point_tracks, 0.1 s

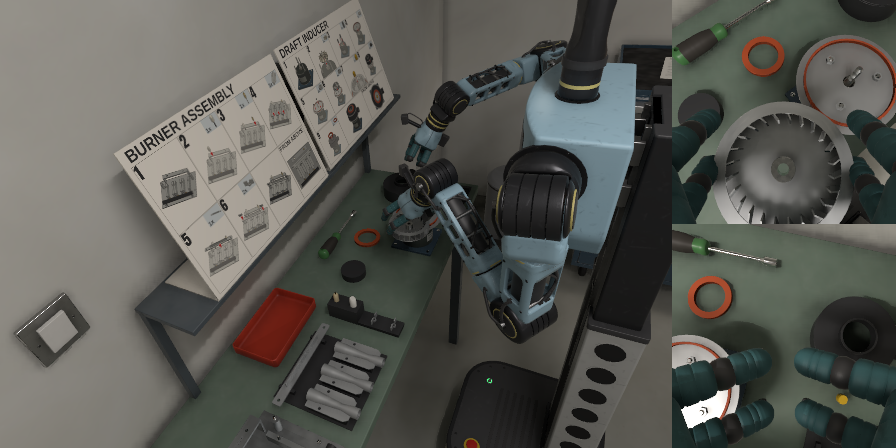R 215 -177 1294, -37 65 67, 23 -63 74, 12, tips 19 -14 109, 19 14 109, -19 15 109, -19 -14 109. L 174 -18 1116, -13 33 93, 90 -35 25, 84, tips 19 50 131, 19 -50 131, -19 -54 131, -19 53 131. Base. Camera 876, -13 -78 -62
0: (430.9, 128.7, 1.214)
1: (409.1, 164.5, 1.282)
2: (410.2, 158.7, 1.305)
3: (0.019, -0.014, 0.109)
4: (0.019, 0.014, 0.109)
5: (-0.019, 0.015, 0.109)
6: (-0.019, -0.014, 0.109)
10: (419.6, 197.0, 1.004)
11: (422.8, 208.6, 1.129)
12: (386.8, 223.0, 1.103)
13: (0.019, 0.050, 0.131)
14: (0.019, -0.050, 0.131)
15: (-0.019, -0.054, 0.131)
16: (-0.019, 0.053, 0.131)
base: (0.000, 0.000, 0.000)

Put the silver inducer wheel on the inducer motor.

0: (430.8, 128.7, 1.214)
1: (409.0, 164.6, 1.282)
2: (410.2, 158.6, 1.306)
4: (0.019, 0.014, 0.110)
6: (-0.019, -0.015, 0.109)
10: (419.5, 196.9, 1.003)
11: (422.8, 208.5, 1.128)
12: (386.6, 223.0, 1.103)
15: (-0.019, -0.008, 0.126)
16: (-0.019, 0.007, 0.126)
base: (0.000, -0.009, 0.000)
